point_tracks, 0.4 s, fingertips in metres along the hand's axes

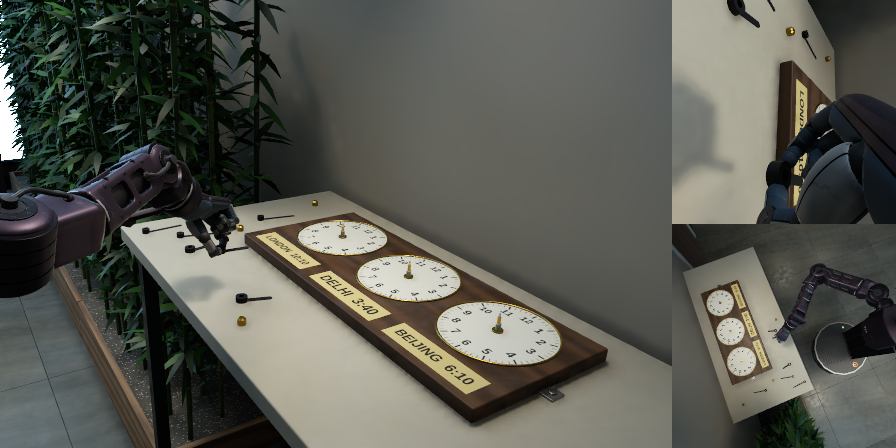R -181 45 1002, 46 85 27, 10 -36 93, 7, tips 14 25 91, 15 52 92, 5 37 57, -8 34 51, -18 34 46. Base. Camera 474, 3 -93 -36
0: (184.1, 186.7, 0.969)
1: (220.7, 254.2, 0.989)
2: (225.3, 247.5, 1.015)
3 thumb: (0.014, 0.025, 0.091)
4 index: (0.015, 0.052, 0.092)
5 middle: (0.005, 0.037, 0.057)
6 ring: (-0.008, 0.034, 0.051)
7 little: (-0.018, 0.034, 0.046)
base: (0.000, 0.000, 0.000)

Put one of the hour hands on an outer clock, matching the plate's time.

0: (183.1, 169.0, 0.958)
1: (220.4, 237.2, 0.980)
2: (224.4, 231.7, 1.002)
3 thumb: (0.014, 0.027, 0.090)
4 index: (0.016, 0.048, 0.090)
